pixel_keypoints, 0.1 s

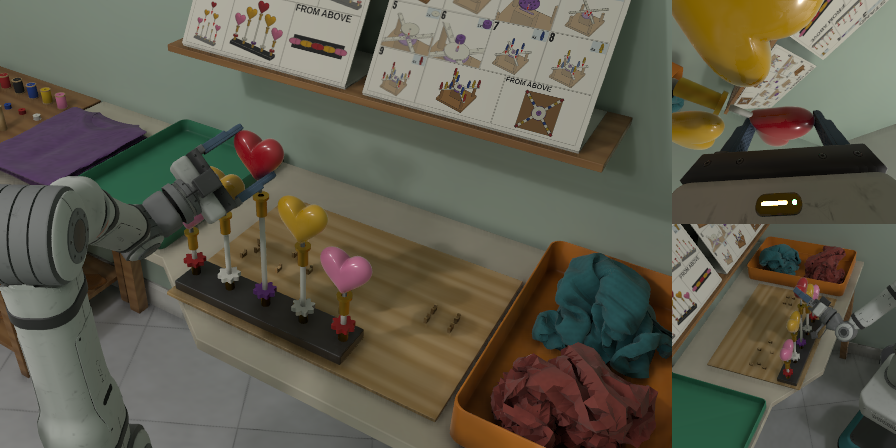R -137 -113 1138, 76 -57 31, -56 -82 -11, 82. Base. Camera 1685, 2 -82 -57

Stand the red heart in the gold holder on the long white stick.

R355461503431434503399365504 B500500500
